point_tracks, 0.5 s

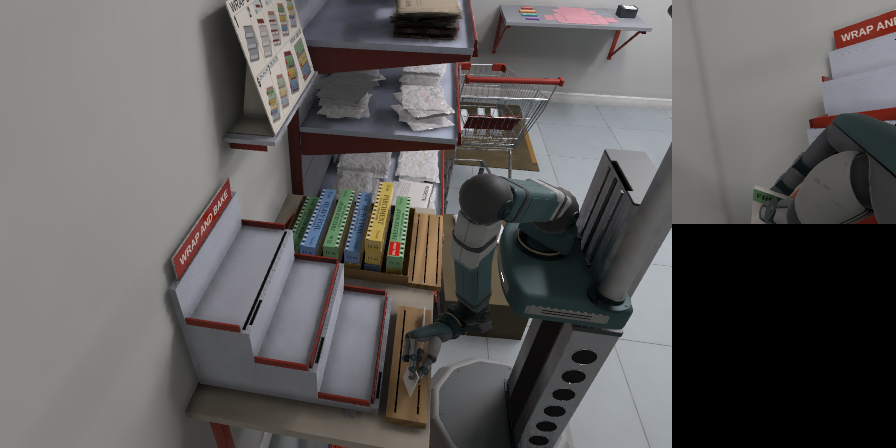R 176 336 1022, -31 87 -38, -91 -39 -15, 0, tips 15 38 124, 16 53 126, 7 44 64. Base. Camera 1845, -1 -78 -62
0: (426.7, 322.3, 1.067)
1: (417.8, 375.1, 1.024)
2: (409.9, 372.0, 1.021)
3: (0.015, 0.038, 0.124)
4: (0.016, 0.053, 0.126)
5: (0.007, 0.044, 0.064)
base: (0.000, 0.000, 0.000)

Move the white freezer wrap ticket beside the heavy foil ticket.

0: (427.8, 317.6, 1.056)
1: (418.8, 370.8, 1.012)
2: (410.8, 367.7, 1.009)
3: (0.016, 0.045, 0.121)
4: (0.017, 0.045, 0.124)
